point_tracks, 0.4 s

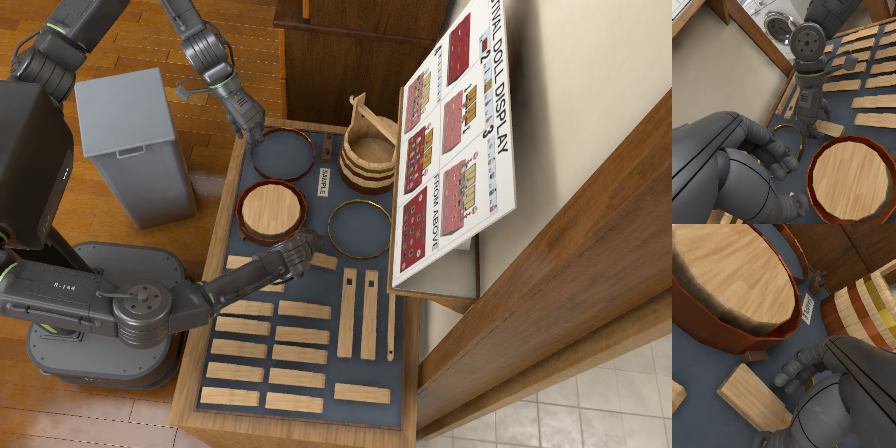R -71 70 1254, 8 49 87, 22 -86 46, 41, tips 13 12 105, 20 66 106, 5 67 105, -8 34 55, -18 33 50. L -192 -181 1129, -6 46 89, -77 -59 25, 20, tips 13 -23 104, 20 -55 105, 5 -56 105, -8 -34 56, -18 -33 50. Base. Camera 1183, 6 -46 -89
0: (297.8, 228.0, 1.150)
1: (301.8, 264.0, 1.240)
2: (308.2, 241.1, 1.268)
3: (0.013, 0.012, 0.105)
4: (0.020, 0.066, 0.106)
5: (0.005, 0.067, 0.105)
6: (-0.008, 0.034, 0.055)
7: (-0.018, 0.033, 0.050)
10: (239.4, 100.8, 1.023)
11: (238.1, 133.0, 1.134)
12: (251.7, 143.2, 1.124)
13: (0.013, -0.023, 0.104)
14: (0.020, -0.055, 0.105)
15: (0.005, -0.056, 0.105)
16: (-0.008, -0.034, 0.056)
17: (-0.018, -0.033, 0.050)
base: (0.000, 0.000, 0.000)

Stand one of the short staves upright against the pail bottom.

0: (297.7, 230.7, 1.161)
1: (301.5, 266.3, 1.251)
2: (307.9, 243.5, 1.280)
3: (0.013, 0.013, 0.105)
5: (0.005, 0.066, 0.105)
6: (-0.009, 0.034, 0.055)
10: (239.3, 100.8, 1.023)
11: (238.0, 132.9, 1.134)
12: (251.7, 143.2, 1.124)
13: (0.013, -0.023, 0.105)
14: (0.021, -0.056, 0.105)
